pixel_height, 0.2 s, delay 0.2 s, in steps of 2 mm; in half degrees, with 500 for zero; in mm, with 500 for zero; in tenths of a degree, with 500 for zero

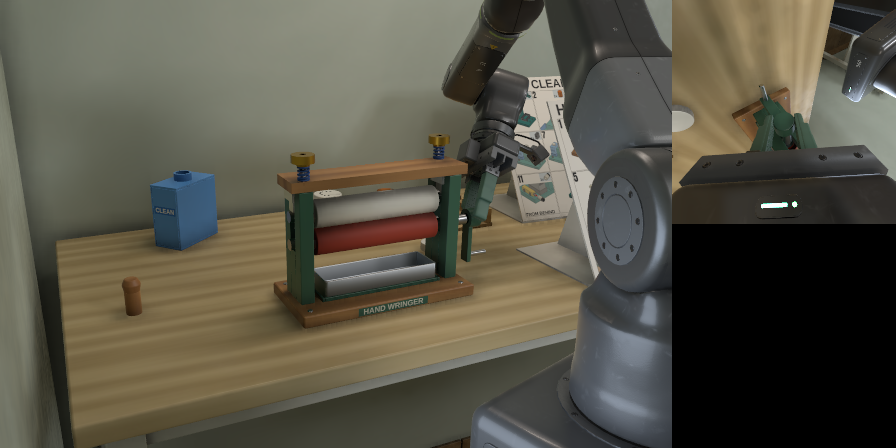R 212 309 972, -28 75 -60, 35 -50 -79, 29. Base. Camera 1230, 0 32 95, 100 0 0

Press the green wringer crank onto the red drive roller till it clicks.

R470214461500500500472 B500500500
